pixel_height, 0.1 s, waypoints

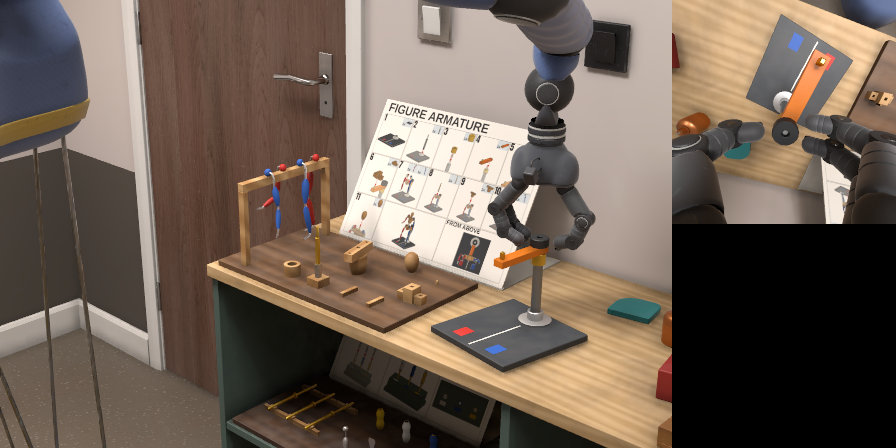R 331 669 1670, 0 100 0, -85 0 52, 45, tips 0 -35 158, 15 34 160, -15 33 160. Base. Camera 825, 0 35 94, 100 1 0

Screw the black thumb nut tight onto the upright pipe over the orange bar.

R539242157500500500501t500501500i500499500m500500500 B500500500
